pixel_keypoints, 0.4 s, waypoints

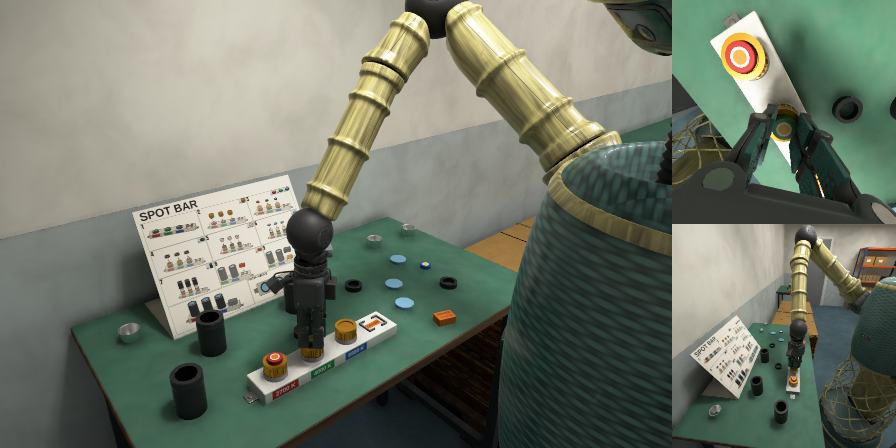R -48 223 1007, 0 91 41, 11 -41 91, 27. Base. Camera 1496, 0 -91 -41

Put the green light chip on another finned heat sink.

R474586499473677492477649506 B500500500
